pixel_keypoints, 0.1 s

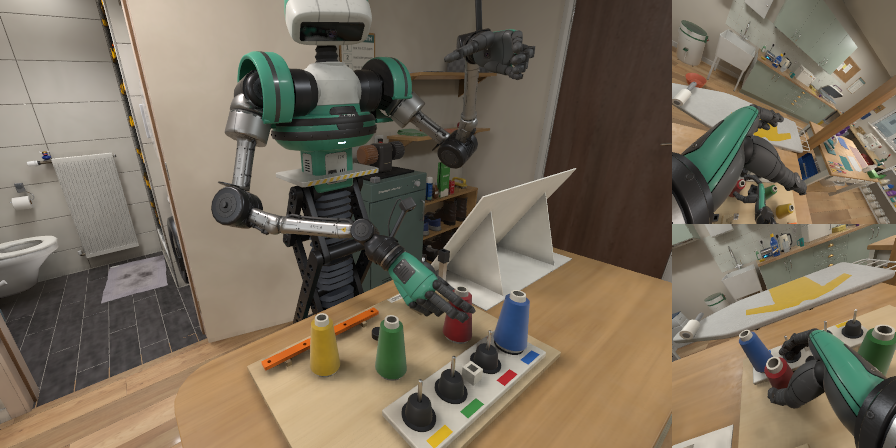R 234 147 612, 81 53 23, 4 35 -94, 55, tips 15 11 125, 24 82 125, 7 82 125, -10 41 66, -22 39 60. L 258 -298 560, -68 54 -51, -70 -26 66, 96, tips 15 12 123, 21 -106 124, 4 -106 125, -13 -107 122, -28 -104 102. Base. Camera 464, -5 -93 -36

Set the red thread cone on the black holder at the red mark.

R573567501613598495626629508t500505500i500495500m500495500r500500499l500500500 L671223500 B500500500
